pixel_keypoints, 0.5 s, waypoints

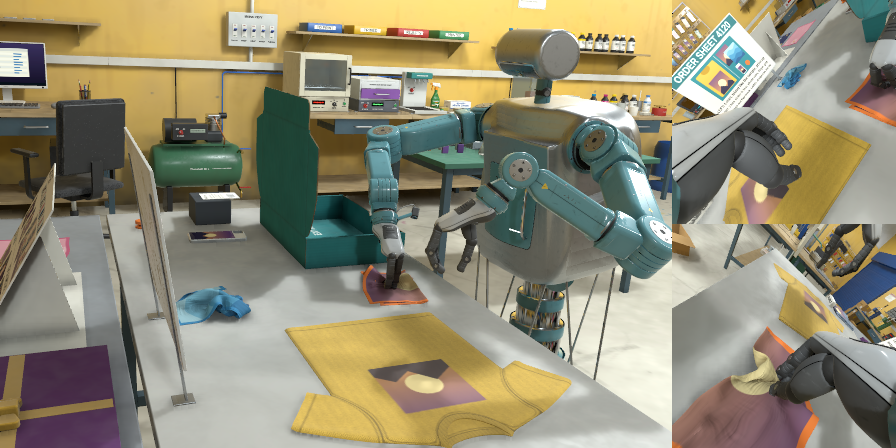R 130 139 1578, -5 96 27, 10 27 -96, 0, tips 15 36 125, 22 50 126, 4 52 126. L 223 80 1300, -5 96 27, 99 3 10, 26, tips 15 -26 124, 21 -68 126, 4 -67 125. Base. Camera 568, 5 -96 -27

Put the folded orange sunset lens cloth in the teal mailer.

R561384478556460477557462481t501515495i499491497m501496498 L619470500625560500600559500t500500500i500499500m500500500 B500500500
